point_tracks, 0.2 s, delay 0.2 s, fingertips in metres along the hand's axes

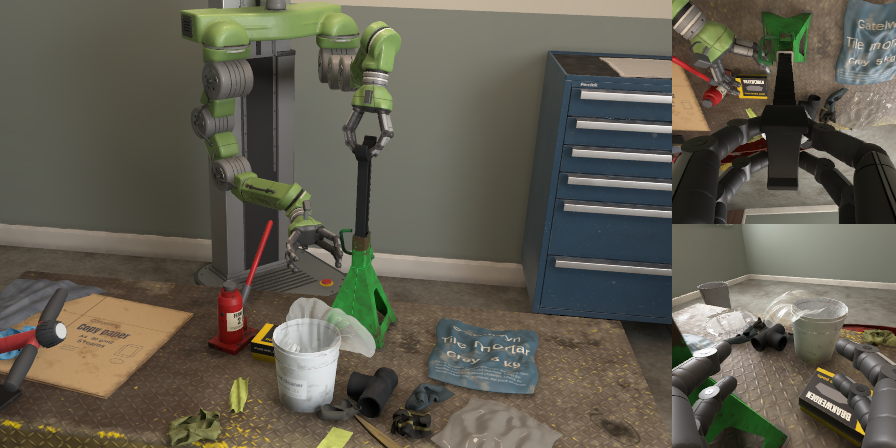R -47 89 1871, 27 61 -74, -96 9 -27, 94, tips 19 -55 146, 18 55 147, -18 55 147, -18 -55 147. L 70 -175 1787, -14 99 8, 95 15 -29, 23, tips 18 19 146, 18 -20 146, -18 -20 146, -18 19 146. Camera 1008, 2 -92 -38
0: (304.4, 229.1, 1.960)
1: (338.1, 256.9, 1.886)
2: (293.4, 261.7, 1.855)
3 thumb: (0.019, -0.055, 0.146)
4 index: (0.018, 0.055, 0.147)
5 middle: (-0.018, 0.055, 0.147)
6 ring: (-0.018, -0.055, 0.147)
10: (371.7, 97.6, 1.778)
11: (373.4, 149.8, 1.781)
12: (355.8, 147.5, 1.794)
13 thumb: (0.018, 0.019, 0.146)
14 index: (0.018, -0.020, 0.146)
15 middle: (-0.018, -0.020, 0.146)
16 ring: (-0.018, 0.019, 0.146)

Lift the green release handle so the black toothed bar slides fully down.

0: (304.8, 228.1, 1.960)
1: (338.5, 256.0, 1.886)
2: (293.5, 260.6, 1.855)
10: (371.7, 96.2, 1.777)
11: (370.3, 148.0, 1.783)
12: (358.8, 146.5, 1.791)
13 thumb: (0.018, -0.006, 0.134)
14 index: (0.019, 0.019, 0.124)
15 middle: (-0.017, 0.018, 0.125)
16 ring: (-0.017, -0.017, 0.127)
